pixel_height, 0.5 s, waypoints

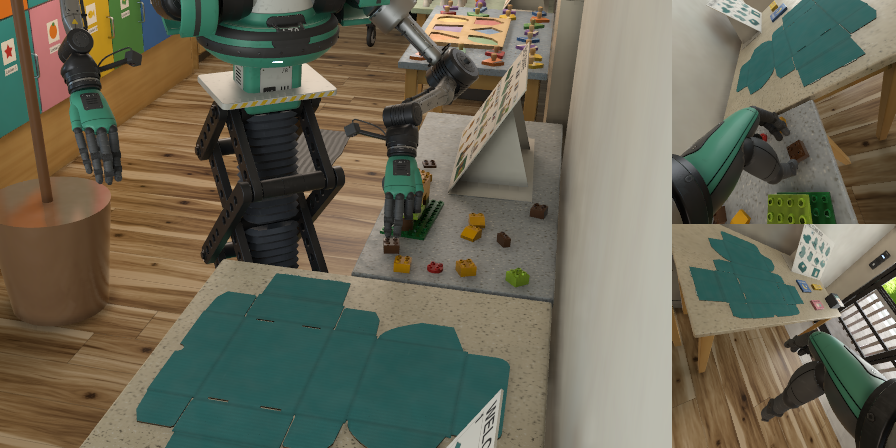R -412 632 1536, 0 100 0, 44 0 -90, 96, tips 15 -12 123, 21 106 124, 4 106 125, -13 107 122, -28 104 102. L 125 788 1618, -1 100 0, 1 0 100, 40, tips 15 -20 124, 24 -75 125, 6 -75 125, -10 -40 65, -21 -39 59. Base. Camera 843, 1 44 90, 100 -2 0

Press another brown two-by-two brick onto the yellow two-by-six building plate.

R106163211 L391231041500500500507t500505501i500498501m500497501r500500501l500500500 B500500500
